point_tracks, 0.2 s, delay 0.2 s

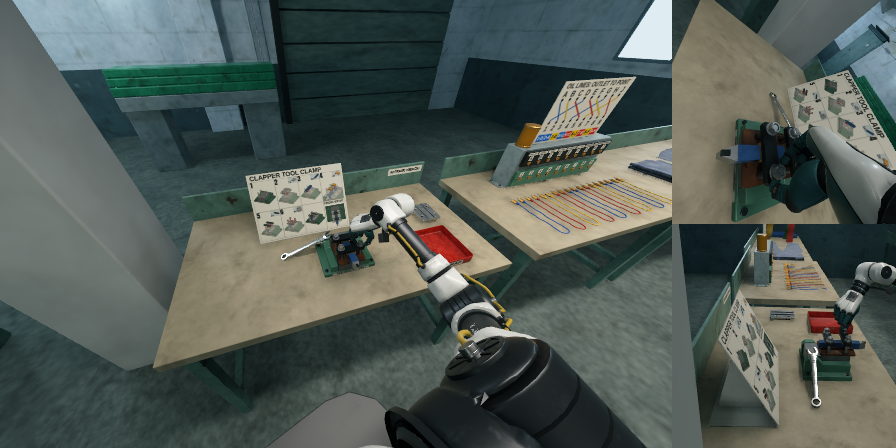R 89 64 814, 7 64 77, -94 -21 26, 14, tips 17 27 124, 15 68 125, 7 44 67, -10 42 59, -22 40 53. Base. Camera 1568, 0 -76 -65
0: (360.1, 219.2, 0.722)
1: (364.1, 241.8, 0.809)
2: (355.0, 239.6, 0.818)
3: (0.017, 0.027, 0.124)
4: (0.015, 0.068, 0.125)
5: (0.007, 0.044, 0.067)
6: (-0.010, 0.042, 0.059)
7: (-0.022, 0.040, 0.053)
base: (0.000, 0.000, 0.000)

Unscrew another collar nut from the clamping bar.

0: (361.2, 214.8, 0.736)
1: (361.6, 243.8, 0.802)
2: (357.3, 237.4, 0.827)
3: (0.015, 0.026, 0.124)
4: (0.015, 0.067, 0.125)
5: (0.007, 0.045, 0.071)
6: (-0.010, 0.041, 0.064)
7: (-0.022, 0.040, 0.057)
